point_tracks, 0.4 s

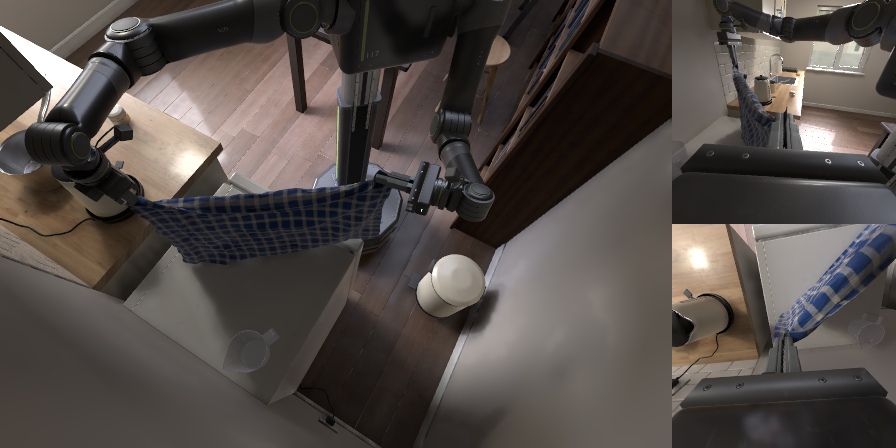R -448 -58 756, -1 34 94, 84 52 -17, 2. L 105 -108 797, -93 -29 21, 36 -85 40, 2. Camera 1103, 1 -40 -92
0: (93.4, 169.7, 0.643)
1: (124.9, 193.8, 0.758)
2: (132.5, 199.0, 0.754)
10: (432.9, 190.3, 0.771)
11: (382.3, 172.2, 0.801)
12: (379.4, 179.8, 0.793)

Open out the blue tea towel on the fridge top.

0: (103.8, 199.4, 0.649)
1: (128.7, 222.8, 0.759)
2: (135.9, 227.3, 0.757)
10: (439.6, 207.6, 0.773)
11: (385.9, 198.7, 0.802)
12: (384.8, 206.1, 0.792)
